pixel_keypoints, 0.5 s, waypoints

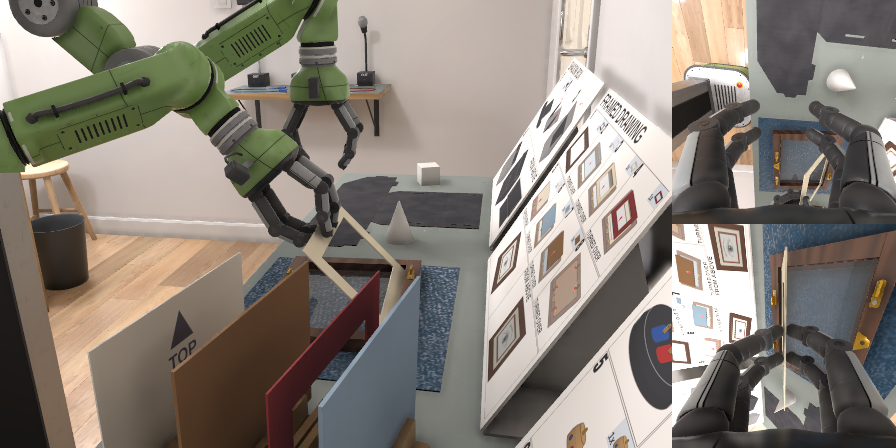R -17 5 814, 68 73 12, -72 61 33, 1, tips 19 -7 146, 18 10 147, -18 9 146, -18 -8 145. L -21 -108 1038, 4 94 33, 98 2 -19, 54, tips 18 35 146, 18 -35 147, -18 -35 146, -18 35 146. Base. Camera 383, -4 -94 -33

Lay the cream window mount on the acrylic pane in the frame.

R410415509481508509459532516t500490500i500507500m500508500r500491501 L483290500507400501466400500t501500500i500500500m500500500r500500500 B500500500
